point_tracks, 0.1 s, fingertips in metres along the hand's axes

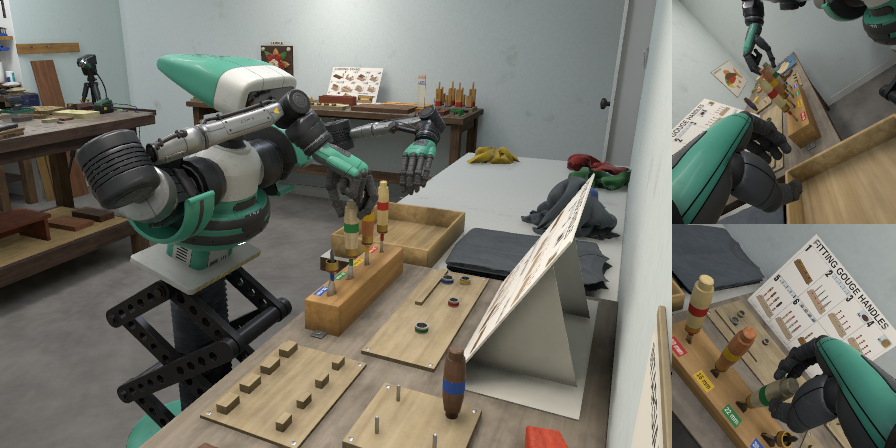R 28 -26 1098, 3 95 30, 99 1 -13, 22, tips 15 29 124, 24 65 125, 5 67 125, -10 43 56, -22 42 51. L 183 -90 1446, -13 99 0, 35 5 93, 34, tips 15 -22 125, 21 -71 125, 4 -71 126, -12 -72 122, -27 -74 109. Base. Camera 524, 0 -95 -32
0: (348.1, 147.5, 1.062)
1: (338.7, 209.6, 1.101)
2: (360.5, 209.7, 1.095)
3 thumb: (0.015, 0.029, 0.124)
4 index: (0.024, 0.065, 0.125)
5 middle: (0.005, 0.067, 0.125)
6 ring: (-0.010, 0.043, 0.056)
7 little: (-0.022, 0.042, 0.051)
10: (413.8, 140.2, 1.446)
11: (410.2, 188.5, 1.471)
12: (405.2, 186.2, 1.420)
13 thumb: (0.015, -0.022, 0.125)
14 index: (0.021, -0.071, 0.125)
15 middle: (0.004, -0.071, 0.126)
16 ring: (-0.012, -0.072, 0.122)
17 little: (-0.027, -0.074, 0.109)
base: (0.000, 0.000, 0.000)

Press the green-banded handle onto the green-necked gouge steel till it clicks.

0: (348.4, 146.6, 1.061)
1: (338.0, 208.8, 1.100)
2: (361.5, 209.0, 1.095)
3 thumb: (0.015, 0.027, 0.124)
4 index: (0.024, 0.067, 0.125)
5 middle: (0.005, 0.069, 0.125)
7 little: (-0.021, 0.041, 0.051)
10: (413.9, 140.3, 1.446)
11: (410.3, 188.6, 1.471)
12: (405.2, 186.4, 1.421)
14 index: (0.021, -0.072, 0.125)
17 little: (-0.027, -0.075, 0.109)
